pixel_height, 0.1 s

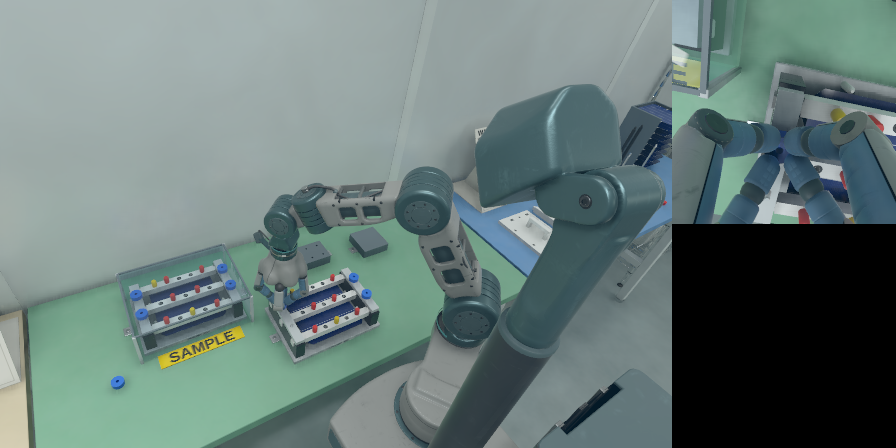R -53 823 680, -1 100 -1, 100 1 -5, 12, tips 0 -17 155, 13 0 154, 0 13 154, -18 0 154. Base. Camera 921, 6 64 76, 100 -10 0

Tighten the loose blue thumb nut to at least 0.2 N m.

R280301092500501499532t500485504i514500504m500519505r488500505 B500500501
